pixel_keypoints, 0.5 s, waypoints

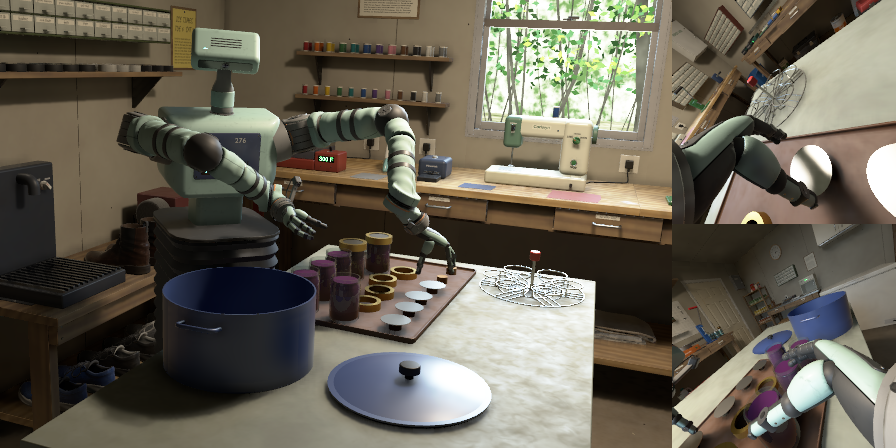R -48 16 1798, 88 44 -20, -31 20 -93, 81, tips 13 -10 104, 20 88 105, 6 88 106. L 249 114 1800, -4 97 23, -96 3 -29, 77, tips 13 5 105, 20 -83 106, 5 -85 105. Base. Camera 571, 5 -97 -23

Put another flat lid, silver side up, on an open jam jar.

R438478498486503498472515498t499499499 L601498498581568499612566498t500500501i500497499 B500500500
